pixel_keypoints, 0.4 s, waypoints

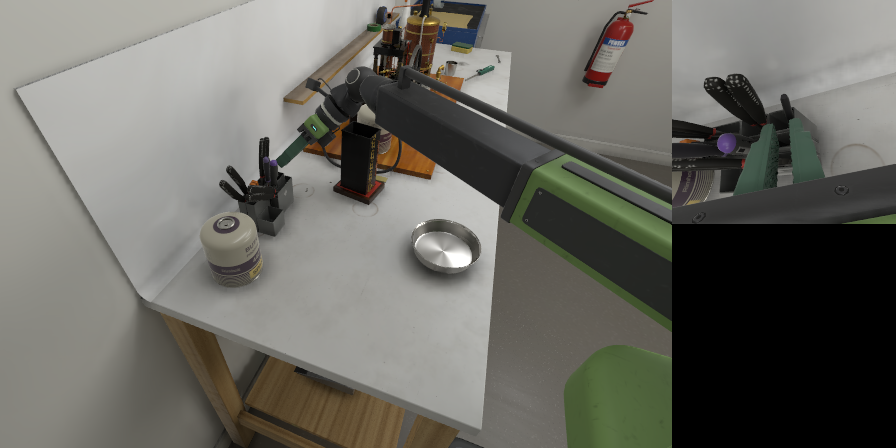R -129 -157 875, -72 56 41, 22 -38 90, 14. Camera 595, 1 -74 -68

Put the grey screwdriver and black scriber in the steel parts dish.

R481357504445409504449404504
